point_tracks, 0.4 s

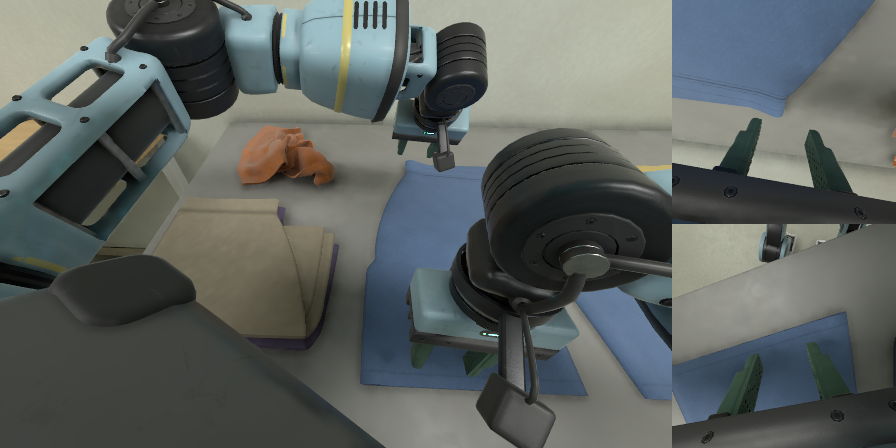R 120 148 277, -2 76 65, -99 -10 9, 48. L 162 -151 510, 9 17 98, -98 -14 11, 48. Base. Head 32 48. Camera 378, 0 -66 -75
0: (489.2, 295.6, 0.199)
1: (476.0, 362.3, 0.274)
2: (412.8, 353.3, 0.280)
10: (432.1, 113.2, 0.392)
11: (398.1, 146.8, 0.514)
12: (432.1, 150.2, 0.506)
base: (0.000, 0.000, 0.000)
head: (0.564, 0.845)

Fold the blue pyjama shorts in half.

0: (417.6, 290.7, 0.211)
1: (423.8, 355.9, 0.285)
2: (366.7, 353.5, 0.287)
10: (439.1, 127.3, 0.449)
11: (406.3, 148.7, 0.572)
12: (436.8, 150.6, 0.566)
